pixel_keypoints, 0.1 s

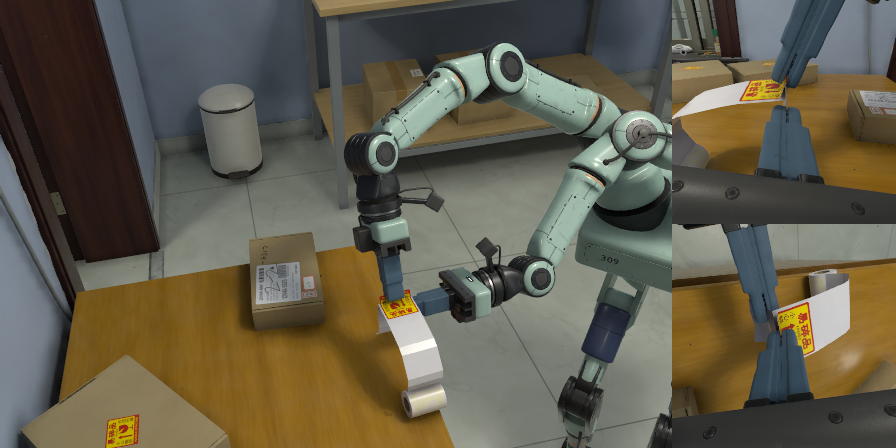R 92 108 1078, 17 96 22, 28 17 -95, 0. L 123 137 1106, -95 21 -24, -31 -38 87, 0. Camera 875, -6 -80 -60

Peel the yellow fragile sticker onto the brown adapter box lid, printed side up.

R545490499551587516554594521 L632585517566606519570612523
